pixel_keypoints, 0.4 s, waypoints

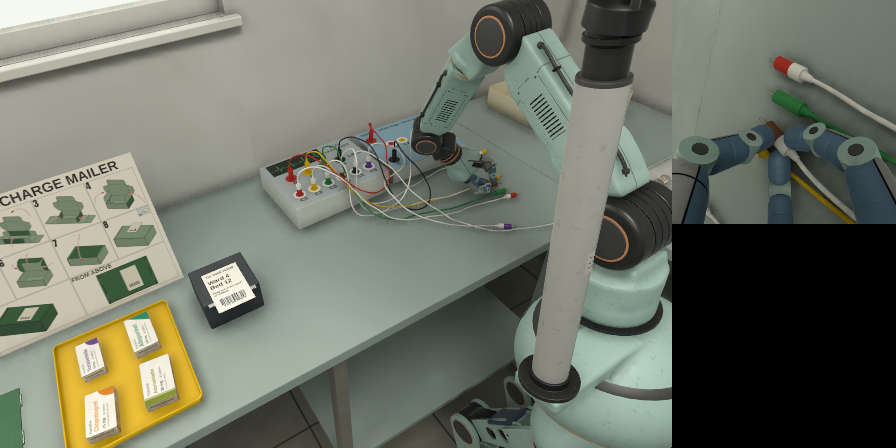R 403 -108 1259, 74 42 53, -65 66 39, 11, tips 0 -17 147, 11 2 145, -11 2 145. Base. Camera 785, -6 -75 -65

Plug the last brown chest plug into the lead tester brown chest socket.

R630344467646394482639400475t500500499i485499493m514500493 B500500500
